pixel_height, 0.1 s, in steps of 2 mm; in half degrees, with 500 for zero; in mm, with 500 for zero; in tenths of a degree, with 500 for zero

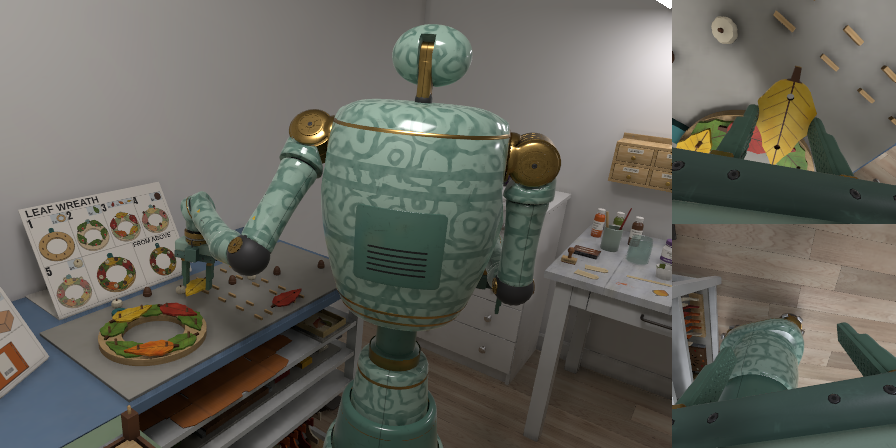R 467 741 1420, 0 100 0, 97 0 -25, 110. L -336 644 1284, -4 100 -2, 98 3 -22, 54. Base. Camera 1530, 2 33 94, 100 -6 0

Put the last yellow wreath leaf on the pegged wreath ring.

R475305394 L193292443501491499490 B500500500
